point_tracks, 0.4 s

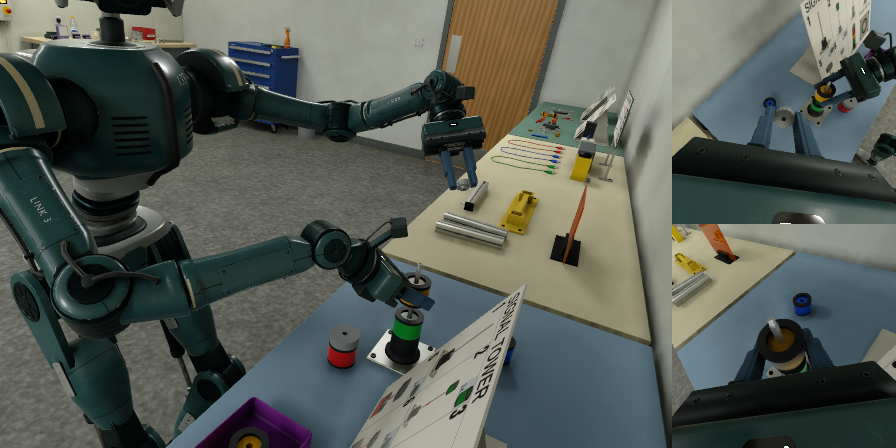R 138 117 769, 74 42 52, 34 43 -83, 49. L 232 -79 828, 10 93 -37, -99 13 6, 27. Base. Camera 549, 10 -90 -42
0: (366.5, 265.7, 0.706)
1: (406.5, 281.1, 0.797)
2: (426.5, 303.6, 0.740)
10: (449.0, 124.7, 0.871)
11: (448.8, 181.8, 0.829)
12: (474.4, 178.3, 0.826)
base: (0.000, 0.000, 0.000)

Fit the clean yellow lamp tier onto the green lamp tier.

0: (363.8, 281.1, 0.718)
1: (404.7, 296.2, 0.805)
2: (421.3, 316.1, 0.756)
10: (449.0, 124.5, 0.871)
11: (451.5, 181.2, 0.828)
12: (471.7, 178.5, 0.826)
